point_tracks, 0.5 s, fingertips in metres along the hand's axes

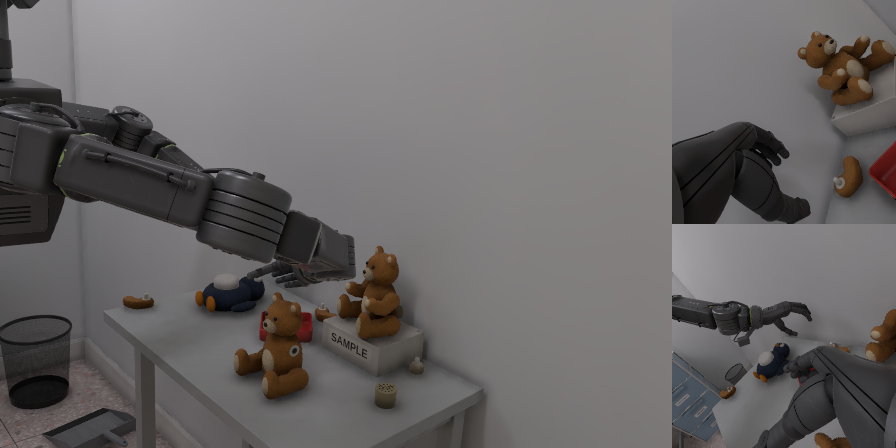R -132 89 1136, -90 29 33, 33 -5 94, 81, tips 13 -11 103, 18 87 105, 3 89 106, -11 90 102, -24 87 86. L -85 82 1388, 38 85 36, -93 36 11, 49, tips 13 -8 105, 18 -70 106, 3 -70 106, -10 -70 102, -23 -71 92. Base. Camera 562, 6 -97 -25
0: (321.5, 253.5, 1.097)
1: (251.1, 274.5, 1.089)
2: (275.0, 268.0, 1.184)
3 thumb: (0.013, -0.011, 0.103)
4 index: (0.018, 0.087, 0.105)
5 middle: (0.003, 0.089, 0.106)
6 ring: (-0.011, 0.090, 0.102)
7 little: (-0.024, 0.087, 0.086)
10: (275.7, 213.8, 1.345)
11: (283.7, 264.9, 1.392)
12: (311.6, 254.0, 1.384)
13 thumb: (0.013, -0.008, 0.105)
14 index: (0.018, -0.070, 0.106)
15 middle: (0.003, -0.070, 0.106)
16 ring: (-0.010, -0.070, 0.102)
17 little: (-0.023, -0.071, 0.092)
base: (0.000, 0.000, 0.000)

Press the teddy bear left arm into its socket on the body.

0: (321.6, 253.6, 1.097)
1: (251.2, 274.5, 1.089)
2: (275.1, 268.0, 1.184)
3 thumb: (0.013, -0.011, 0.104)
4 index: (0.018, 0.089, 0.104)
5 middle: (0.004, 0.089, 0.106)
6 ring: (-0.010, 0.090, 0.102)
7 little: (-0.024, 0.088, 0.085)
10: (304.4, 232.5, 1.353)
11: (300.8, 287.4, 1.371)
12: (328.9, 279.8, 1.387)
13 thumb: (0.013, -0.010, 0.104)
14 index: (0.018, -0.069, 0.106)
15 middle: (0.003, -0.069, 0.106)
16 ring: (-0.010, -0.069, 0.102)
17 little: (-0.023, -0.070, 0.092)
